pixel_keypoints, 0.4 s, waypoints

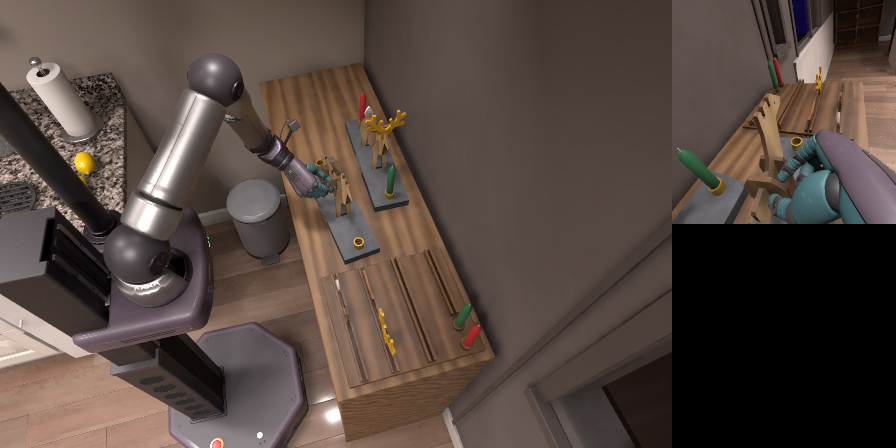R -16 -113 1258, 71 13 70, 31 83 -47, 6, tips 15 32 124, 15 62 126, 6 44 74, -10 40 66, -21 39 60. Base. Camera 1142, -4 -54 -84

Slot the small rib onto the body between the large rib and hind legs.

R449421461482428466486443462t500499500i500501500m500500500r500500500l500500500 B500500500
